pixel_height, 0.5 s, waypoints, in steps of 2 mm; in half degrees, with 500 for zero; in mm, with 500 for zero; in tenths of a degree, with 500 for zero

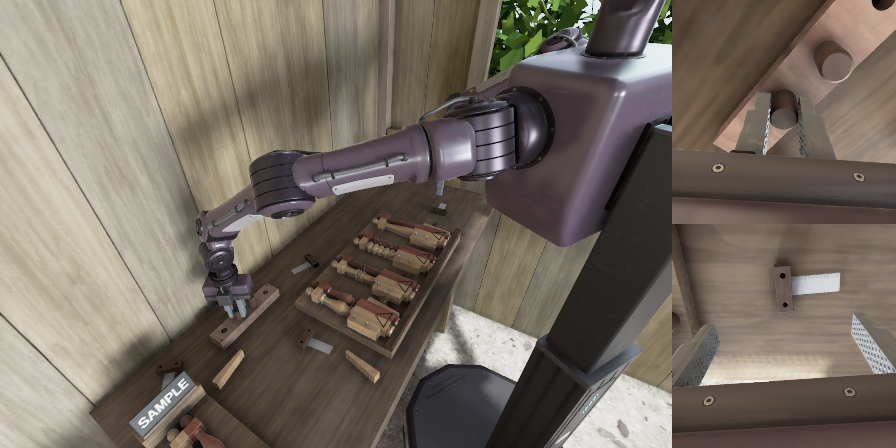R 360 615 1060, -1 100 0, 48 1 88, 110. L -309 695 574, 0 100 0, 100 0 2, 21. Base. Camera 1546, -4 59 81, 100 6 0

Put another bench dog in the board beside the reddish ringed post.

R443183466 L233297453500501500479 B500500500
